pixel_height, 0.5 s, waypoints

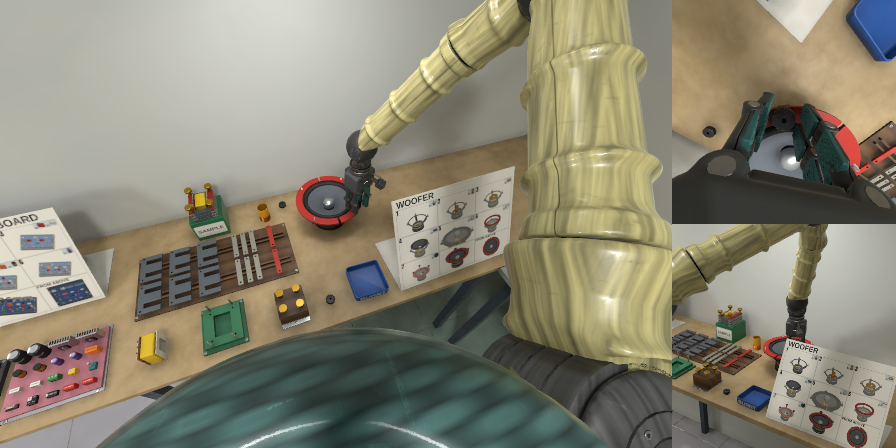R 70 713 645, 0 100 0, -74 0 -67, 37. Base. Head -19 52. Camera 845, 0 79 62, 100 0 0

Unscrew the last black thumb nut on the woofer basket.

R356202132500626500500 B500500500
